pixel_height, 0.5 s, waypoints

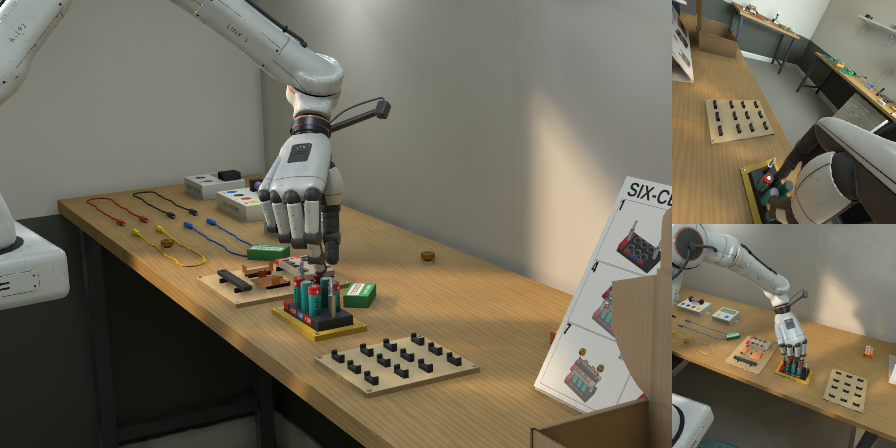R -33 464 1673, 13 99 -2, -34 3 -94, 15, tips 21 40 177, 22 92 178, 9 61 102, -14 57 90, -31 58 80. Camera 567, -1 24 97, 100 3 0

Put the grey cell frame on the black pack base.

R318236122499481504536t500475500i500526500m499501503r500500504l501499503
